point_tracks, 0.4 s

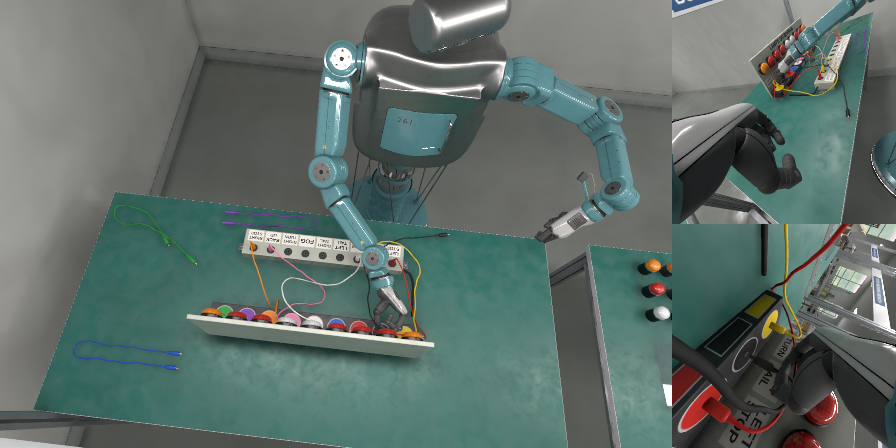R 137 313 1181, -37 93 1, 93 37 -6, 0, tips 19 40 107, 20 50 107, 6 45 62. L 609 22 1227, -21 22 95, 72 -62 31, 10, tips 18 -29 106, 18 -64 107, 7 -44 75. Base. Camera 1293, 3 -41 -91
0: (398.7, 293.8, 1.179)
1: (379.7, 331.4, 1.181)
2: (386.2, 334.1, 1.180)
3: (0.019, 0.040, 0.107)
4: (0.020, 0.050, 0.107)
5: (0.006, 0.045, 0.062)
10: (571.0, 221.0, 1.113)
11: (543.2, 227.1, 1.231)
12: (537.6, 233.4, 1.222)
13: (0.018, -0.029, 0.106)
14: (0.018, -0.064, 0.107)
15: (0.007, -0.044, 0.075)
base: (0.000, 0.000, 0.000)

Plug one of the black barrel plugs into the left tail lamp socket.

0: (397.7, 294.7, 1.190)
1: (378.9, 332.1, 1.190)
2: (385.4, 334.9, 1.189)
3: (0.020, 0.053, 0.099)
4: (0.022, 0.038, 0.099)
5: (0.006, 0.045, 0.063)
10: (571.0, 221.1, 1.113)
11: (543.2, 227.3, 1.231)
12: (537.5, 233.5, 1.222)
13: (0.018, -0.029, 0.107)
14: (0.017, -0.064, 0.107)
